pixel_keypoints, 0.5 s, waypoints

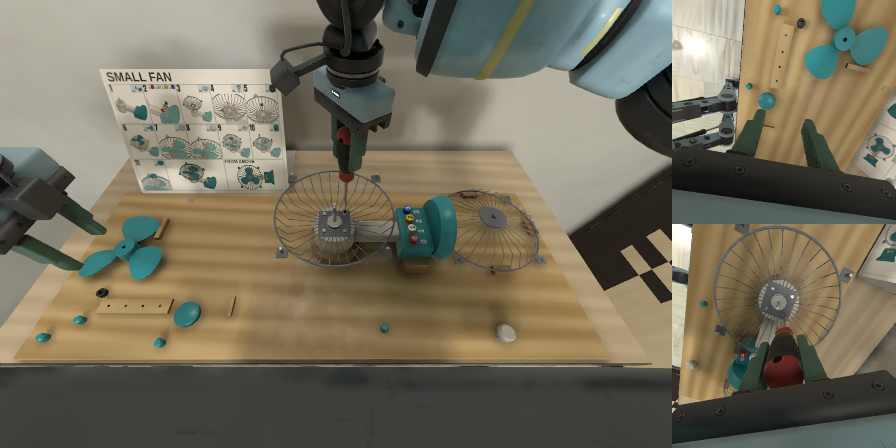R 18 -111 392, -1 58 81, -58 -67 47, 32. L -352 29 332, 0 58 81, 1 -81 58, 46. Base. Head 0 55. Camera 514, 0 -58 -82

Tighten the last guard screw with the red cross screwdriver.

R516275494518395527506396461 L144436499
